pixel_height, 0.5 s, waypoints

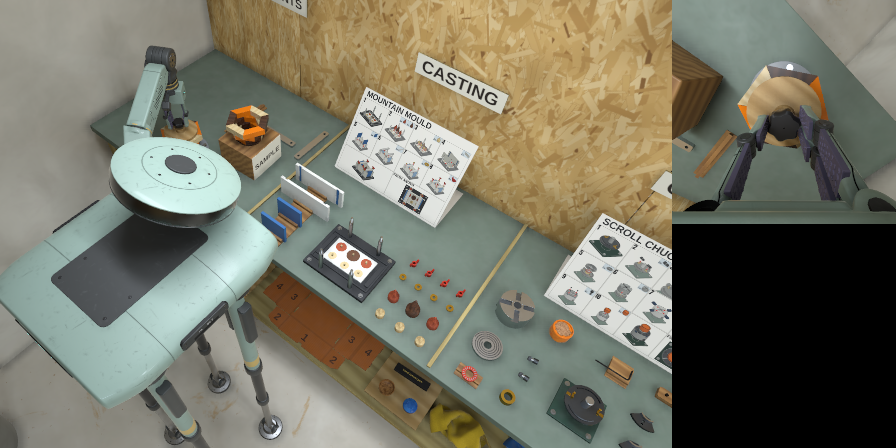R -474 1173 1270, 0 100 0, -100 0 -4, 38. Base. Camera 1318, 4 81 59, 100 -5 0

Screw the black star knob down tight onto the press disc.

R177120145500500500510 B500500500
